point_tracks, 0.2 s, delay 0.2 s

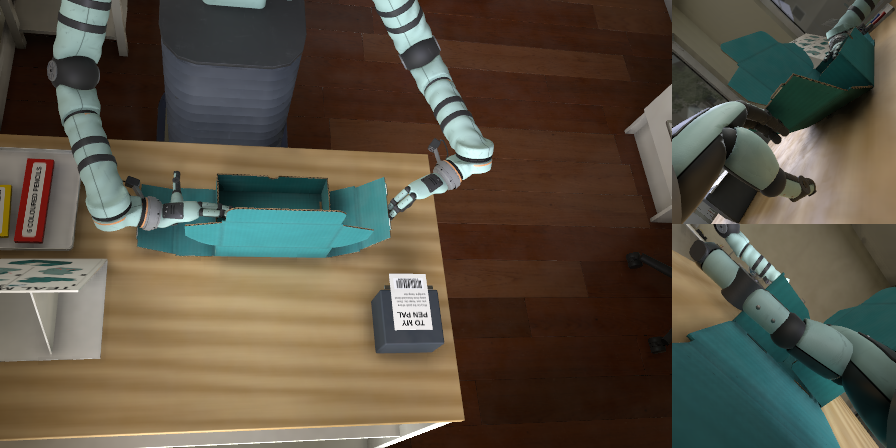R -264 -2 1316, 39 35 85, 92 -21 -33, 81, tips 103 9 31, 14 118 84, -4 134 77. L 128 -28 1358, -59 62 52, 53 -18 83, 56, tips 13 -5 104, 17 -73 105, 3 -73 105. Base. Camera 1221, 19 -41 -89
0: (171.6, 199.9, 1.214)
1: (186.4, 227.2, 1.333)
2: (228.0, 216.9, 1.300)
3: (0.103, 0.009, 0.031)
4: (0.014, 0.118, 0.084)
5: (-0.004, 0.134, 0.077)
10: (432.7, 172.2, 1.296)
11: (402.9, 206.7, 1.389)
12: (386.8, 212.7, 1.327)
13: (0.013, -0.005, 0.104)
14: (0.017, -0.073, 0.105)
15: (0.003, -0.073, 0.105)
base: (0.000, 0.000, 0.000)

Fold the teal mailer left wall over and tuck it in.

0: (171.9, 200.7, 1.217)
1: (186.4, 227.6, 1.336)
2: (228.1, 217.5, 1.303)
4: (0.030, 0.120, 0.080)
5: (0.011, 0.125, 0.089)
10: (411.9, 160.2, 1.253)
11: (379.8, 198.0, 1.340)
12: (363.5, 201.8, 1.275)
